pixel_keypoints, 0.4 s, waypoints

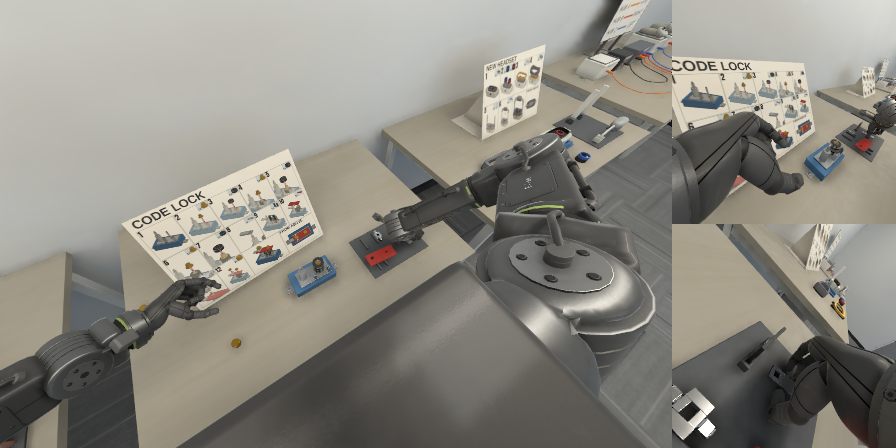R 231 47 800, 0 57 82, 78 -52 36, 17, tips 14 19 90, 14 60 91, 5 37 63, -8 34 56, -17 33 50. L -255 156 493, 75 24 61, 19 81 -55, 25, tips 13 -14 104, 13 -66 106, 5 -36 62, -9 -34 56, -18 -33 50. Base. Camera 688, 0 -57 -82

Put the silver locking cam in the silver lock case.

R576489503564523505569517500t501505500i500493501m499500500r500500500l500500499 L307604500377627496379592504t500500500m500500500r500500499l500500500 B500500500
